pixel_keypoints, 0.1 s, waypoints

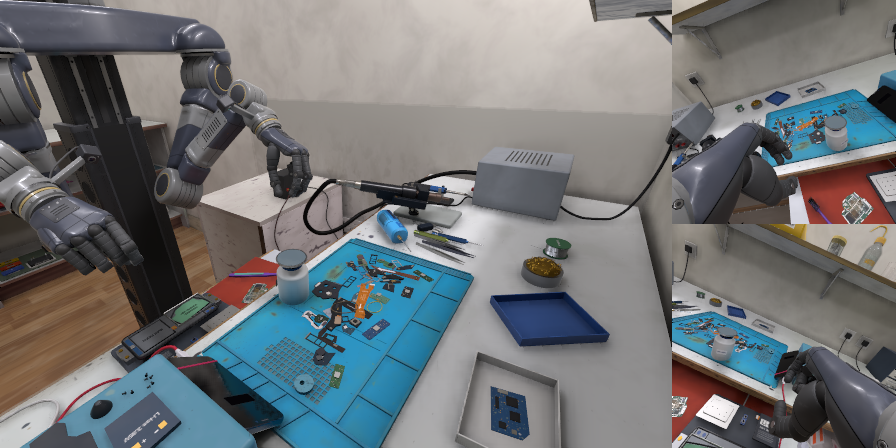R -305 65 488, 46 77 43, 74 -6 -67, 16, tips 17 23 106, 17 65 108, 6 43 74, -10 40 66, -21 39 59. L -104 -72 685, -1 99 10, -91 -5 42, 24, tips 15 -27 124, 24 -65 125, 6 -66 125, -10 -40 66, -21 -39 59. Base. Camera 1149, -4 -89 -45

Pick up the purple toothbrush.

R249466528305558524315556539t500504500i500500500m500500501r500499500l499500500 L451359500442445503460445489t500500500i500500500m500499500r500499500l500501500 B500500499
